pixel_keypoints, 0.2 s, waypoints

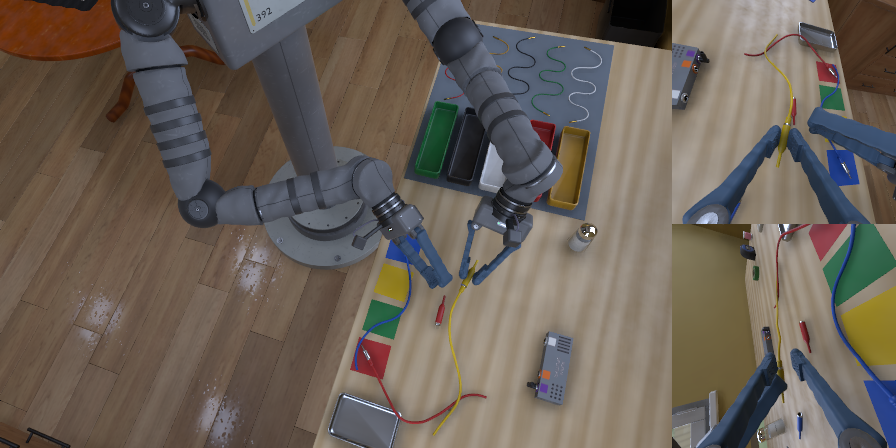R 208 111 1006, 58 81 5, -32 18 93, 22. L 273 100 1004, -27 79 55, -90 -41 15, 11. Camera 1057, -12 -40 -91

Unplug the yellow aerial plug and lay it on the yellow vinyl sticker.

R570512505608584493601586495 L659502500629569499639575501
